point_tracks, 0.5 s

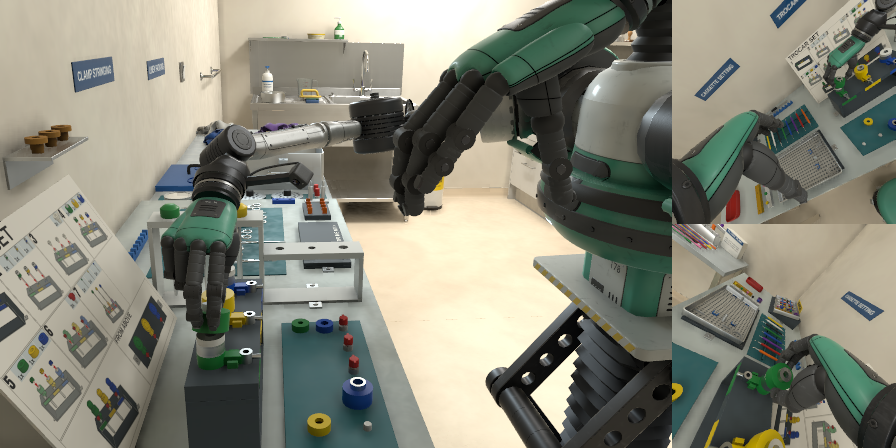R -144 102 641, -6 100 2, -2 2 -100, 33, tips 15 22 124, 24 71 125, 6 71 125, -10 43 56, -22 42 50. L 109 -24 405, -2 95 32, 99 -2 11, 96, tips 15 12 123, 21 -106 124, 4 -106 125, -13 -107 122, -28 -104 102. Base. Camera 483, 2 -95 -32
0: (215.9, 207.6, 0.639)
1: (215.4, 308.0, 0.668)
2: (203.8, 316.2, 0.615)
3: (0.015, 0.022, 0.124)
4: (0.024, 0.071, 0.125)
5: (0.006, 0.071, 0.125)
6: (-0.010, 0.043, 0.056)
7: (-0.022, 0.042, 0.050)
10: (503.9, 12.7, 0.366)
11: (560.8, 188.5, 0.411)
12: (406.4, 190.3, 0.399)
13: (0.015, 0.012, 0.123)
14: (0.021, -0.106, 0.124)
15: (0.004, -0.106, 0.125)
16: (-0.013, -0.107, 0.122)
17: (-0.028, -0.104, 0.102)
base: (0.000, 0.000, 0.000)

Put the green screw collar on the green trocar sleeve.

0: (209.7, 216.0, 0.618)
1: (211.7, 314.6, 0.656)
2: (203.3, 325.5, 0.619)
3: (0.019, 0.060, 0.110)
4: (0.021, 0.051, 0.119)
5: (0.006, 0.054, 0.119)
6: (-0.011, 0.043, 0.055)
7: (-0.022, 0.042, 0.051)
10: (504.0, 12.8, 0.366)
11: (560.9, 188.6, 0.411)
12: (406.5, 190.4, 0.399)
